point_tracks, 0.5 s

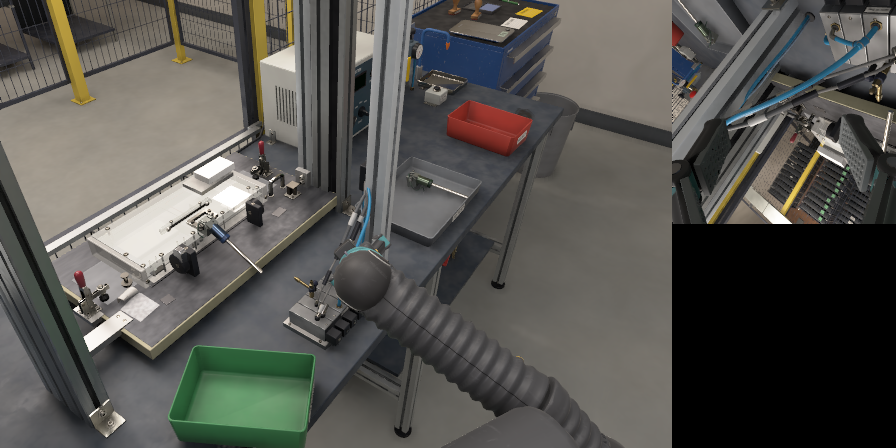R 41 63 947, 2 -5 100, -74 67 5, 79. Camera 1687, 1 -78 -62
0: (360.2, 267.9, 0.827)
1: (379.4, 240.1, 0.944)
2: (337.5, 277.5, 0.949)

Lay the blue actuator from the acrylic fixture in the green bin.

0: (327.5, 239.8, 0.843)
1: (332.1, 241.6, 0.971)
2: (285.5, 230.5, 0.946)
